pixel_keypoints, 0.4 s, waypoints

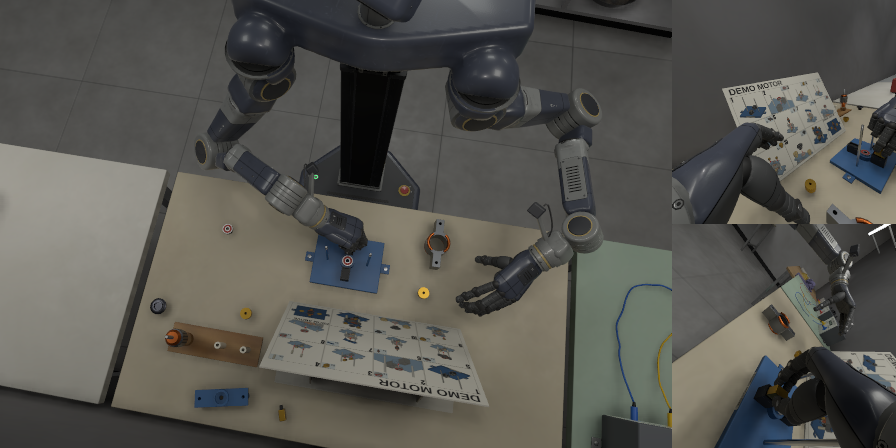R 32 45 1115, 10 51 85, 98 10 -18, 8, tips 15 34 124, 23 58 126, 6 57 125, -10 43 56, -22 42 51. L 294 121 1000, -62 17 77, 48 -70 54, 96, tips 15 12 123, 21 -106 124, 4 -106 125, -13 -107 122, -28 -104 102. Base. Camera 2010, -1 -27 -96

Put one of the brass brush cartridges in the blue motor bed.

R514497498509528502517529505t503522492i498488495m499489495r500500500l501500500 L684574500 B500500500
